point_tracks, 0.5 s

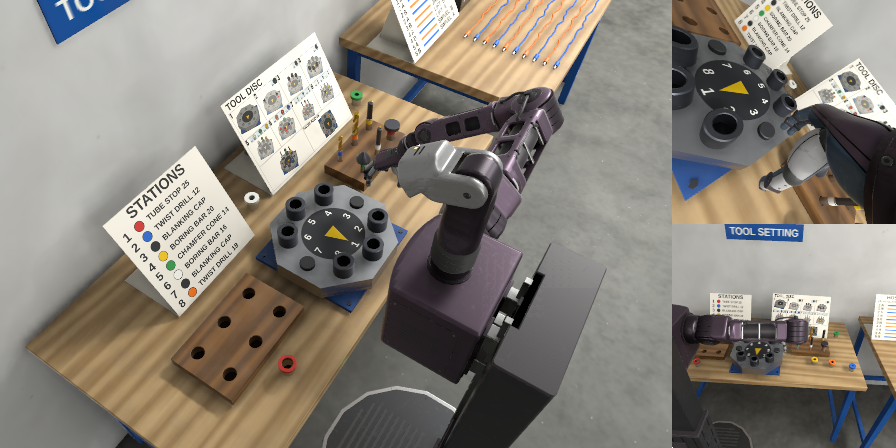R 127 -109 1439, -1 61 79, -99 -11 8, 68, tips 12 -1 104, 20 80 105, 5 80 105, -8 34 55, -18 33 50. Base. Camera 1997, 1 -61 -79
0: (387.0, 148.7, 1.345)
1: (399.9, 183.4, 1.436)
2: (366.6, 179.7, 1.443)
3: (0.012, -0.001, 0.104)
4: (0.020, 0.080, 0.105)
5: (0.005, 0.080, 0.105)
6: (-0.008, 0.034, 0.055)
7: (-0.018, 0.033, 0.050)
base: (0.000, 0.000, 0.000)

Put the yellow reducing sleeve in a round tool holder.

0: (405.1, 120.1, 1.416)
1: (414.9, 158.6, 1.499)
2: (386.1, 147.5, 1.524)
5: (0.006, 0.080, 0.105)
6: (-0.008, 0.034, 0.054)
